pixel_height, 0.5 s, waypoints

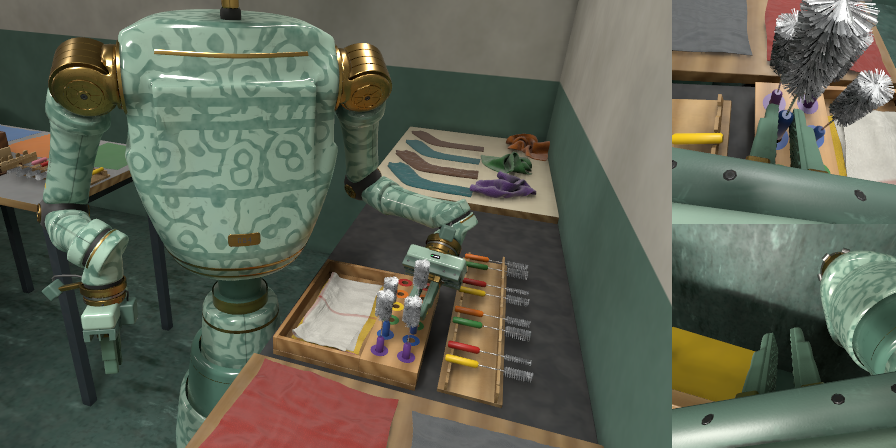R -352 600 671, 2 99 -13, -18 13 97, 15. L 175 538 768, -40 59 -70, -87 0 50, 13. Base. Camera 646, 2 43 90, 100 -5 0

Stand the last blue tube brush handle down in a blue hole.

R113361046500500500500 L415313100500500500496 B500500500
